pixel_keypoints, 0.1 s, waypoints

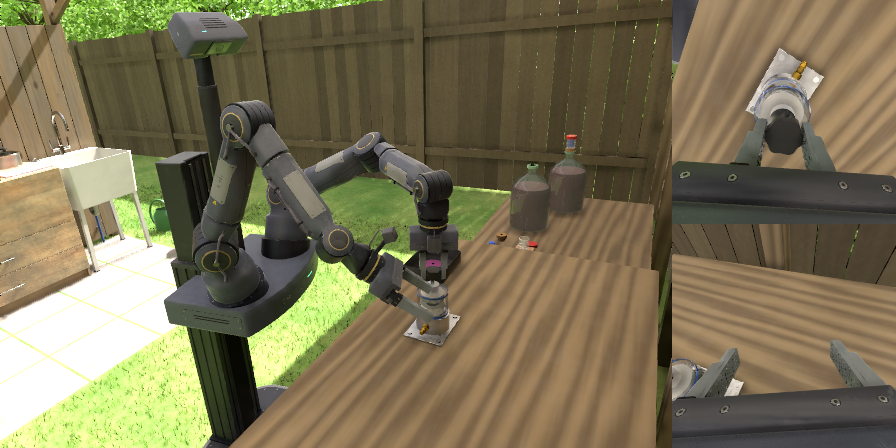R 186 158 945, 85 52 6, -18 38 -91, 100. L 239 121 1124, 8 92 38, 99 -3 -14, 36. Base. Camera 1560, -8 -92 -37

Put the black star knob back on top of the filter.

R540569498589592499589638499 L594507502604574503585574501 B500500500
